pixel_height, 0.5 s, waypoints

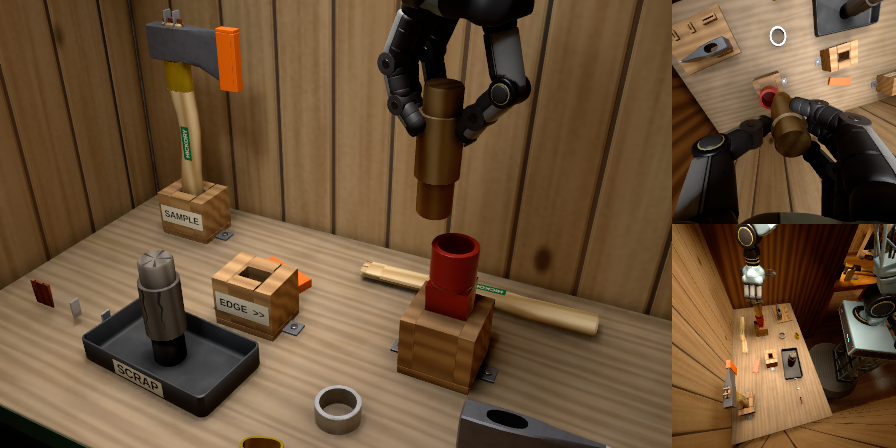R 113 225 622, -7 99 8, -69 -11 72, 41, tips 0 -27 174, 30 15 175, 0 38 179, -30 18 176. Camera 548, 0 49 87, 100 0 0

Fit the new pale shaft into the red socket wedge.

R473138301500500499486t500533485i500493497m500461487r500487495
